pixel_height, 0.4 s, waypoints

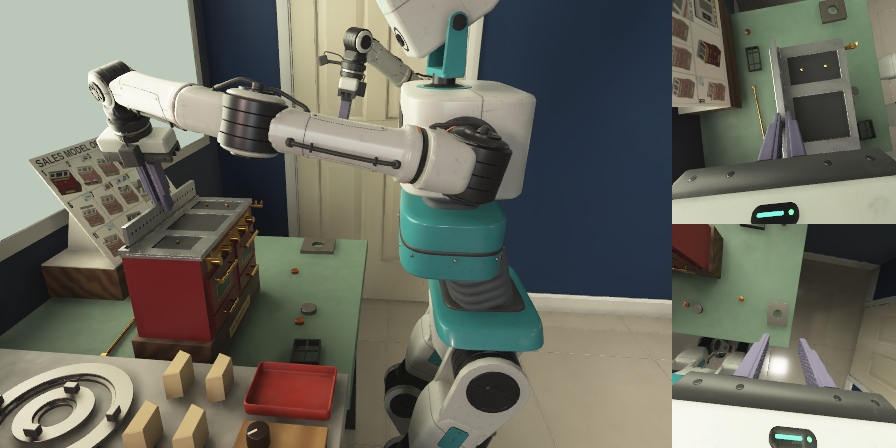R 9 252 1258, -19 98 2, 11 0 99, 52. L -355 304 851, 4 94 35, 99 0 -11, 7. Base. Camera 592, 0 38 92, 100 1 0

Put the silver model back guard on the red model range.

R339136340 L163205283500500500493 B500500500
